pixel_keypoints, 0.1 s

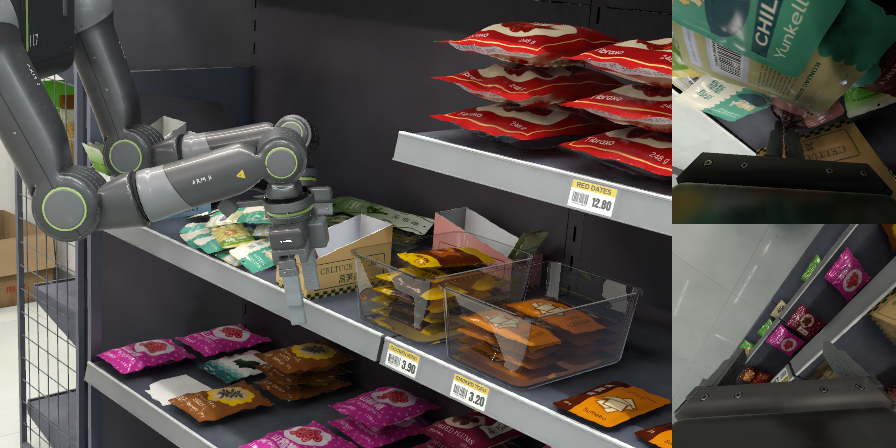R -44 103 1569, 14 94 32, 13 -34 93, 110. L -60 61 1876, 3 100 -6, 99 -3 11, 4. Camera 1287, 5 -97 -25

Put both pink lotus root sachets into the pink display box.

R455489500 L459447496467553496451554497
